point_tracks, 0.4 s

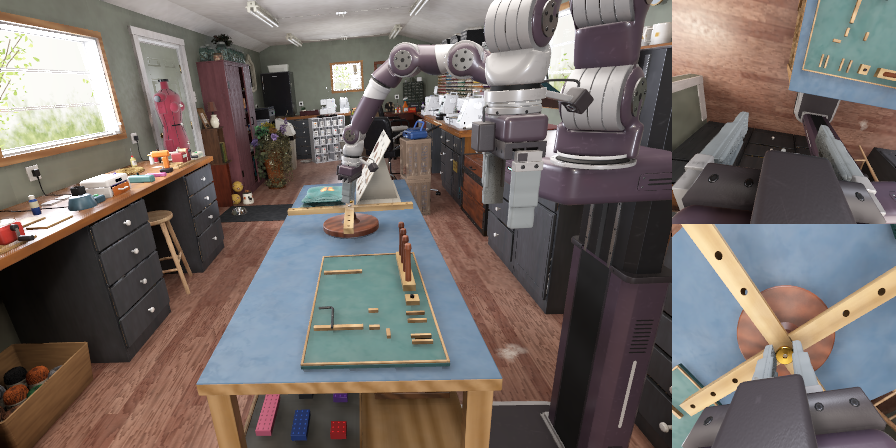R 42 -91 1331, -7 91 41, 44 -34 83, 25. L 232 -25 520, 8 94 34, 6 -34 94, 94. Base. Camera 484, -7 -94 -34
0: (350.1, 163.8, 1.281)
1: (344.4, 198.9, 1.312)
2: (349.6, 195.3, 1.349)
10: (511.5, 114.1, 0.479)
11: (490.6, 193.4, 0.573)
12: (521.1, 218.6, 0.466)
base: (0.000, 0.000, 0.000)

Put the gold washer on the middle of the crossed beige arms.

0: (350.6, 165.8, 1.283)
1: (346.1, 199.8, 1.324)
2: (348.5, 198.1, 1.341)
10: (511.6, 114.1, 0.479)
11: (490.7, 193.4, 0.573)
12: (521.2, 218.7, 0.466)
